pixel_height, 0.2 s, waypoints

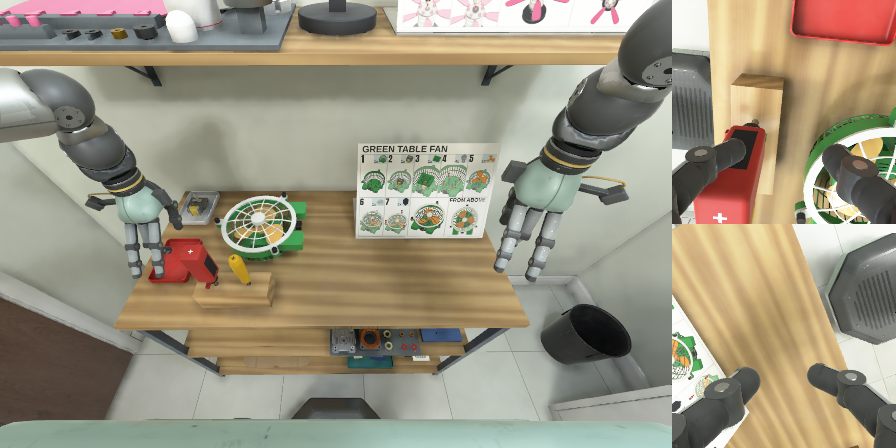R 316 370 300, 0 100 0, -34 0 -94, 30, tips 0 -25 145, 23 102 129, 0 23 147, -23 102 129. L -372 468 355, 5 100 -2, -3 2 100, 49, tips 0 34 145, 23 -102 129, 0 -33 147, -23 -102 129. Base. Head 0 50. Camera 696, 0 77 64, 100 0 0

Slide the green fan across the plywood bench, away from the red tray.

R507227325500500500499t500500500i500500500m500500499r500500500 L174243180501508500501t500501500m500499500 B500500500
